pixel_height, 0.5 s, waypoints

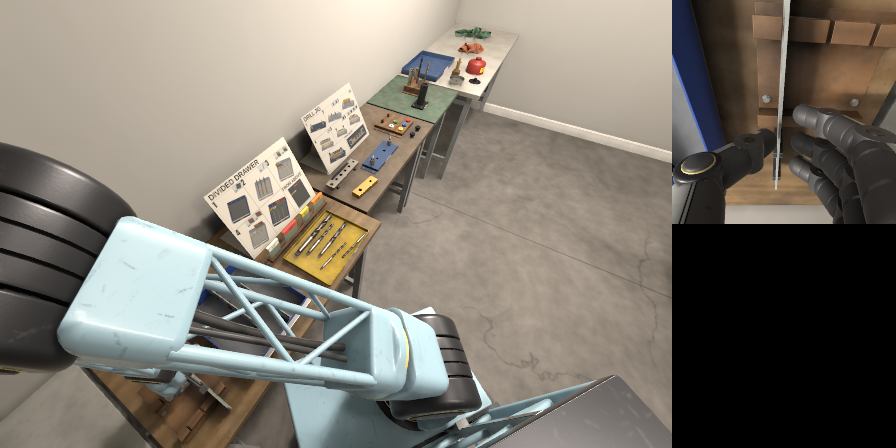R -422 852 174, -27 96 11, -53 -4 -85, 14, tips 0 -20 176, 30 17 178, 0 17 178, -30 17 178. Camera 942, 0 78 63, 100 0 0

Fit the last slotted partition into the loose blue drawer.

R185371053500499501499t500500500i500500500m500500500r500500500
